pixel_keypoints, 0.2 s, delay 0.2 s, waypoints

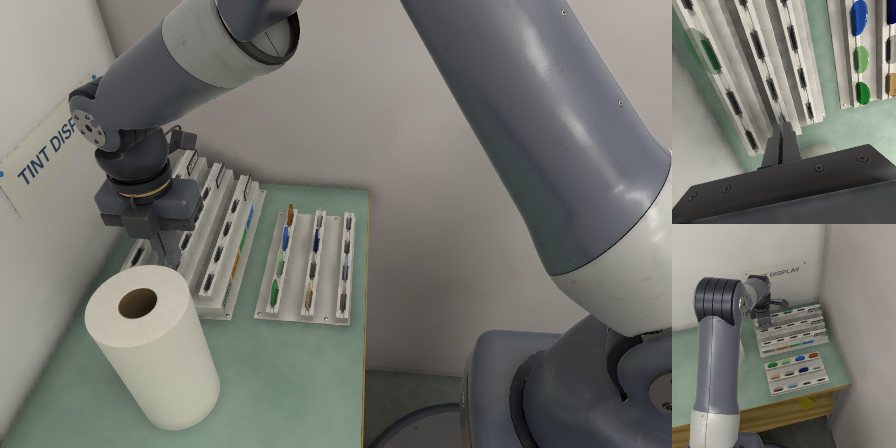R -230 42 613, -2 71 70, 100 6 -3, 2. Base. Camera 563, 3 -71 -71

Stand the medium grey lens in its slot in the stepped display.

R313453512330550511342552511 B501500501
